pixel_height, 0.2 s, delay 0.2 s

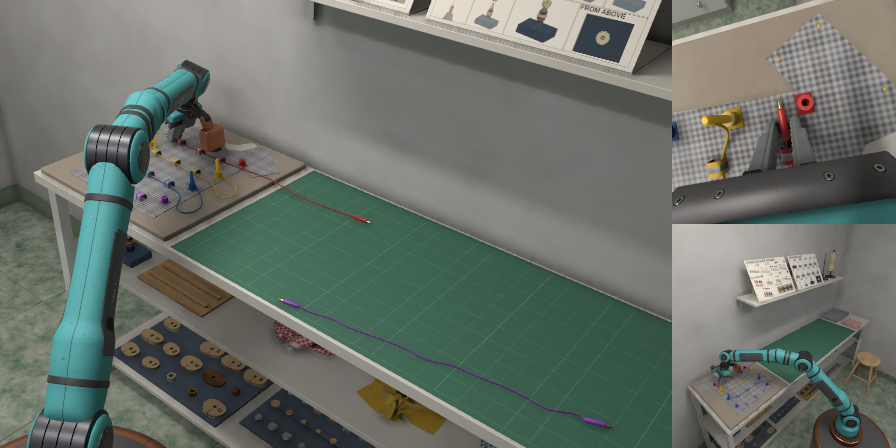R -438 1017 2085, -32 91 26, 63 0 78, 17. Base. Camera 1054, 2 53 85, 100 -4 0

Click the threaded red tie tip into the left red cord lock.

R174137034501500501500 B500500500
